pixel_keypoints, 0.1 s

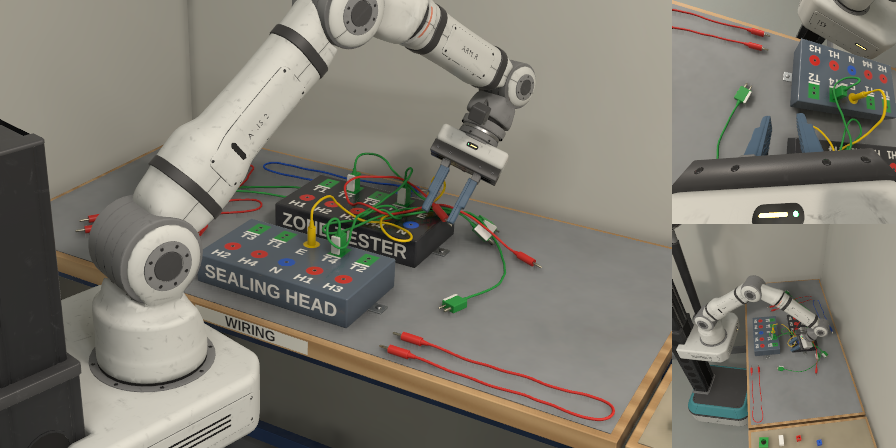R 161 -21 1634, -47 88 -6, -88 -45 17, 32. Base. Camera 805, 2 -90 -43

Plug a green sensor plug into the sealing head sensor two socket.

R647401498625512490595489495 B500500500
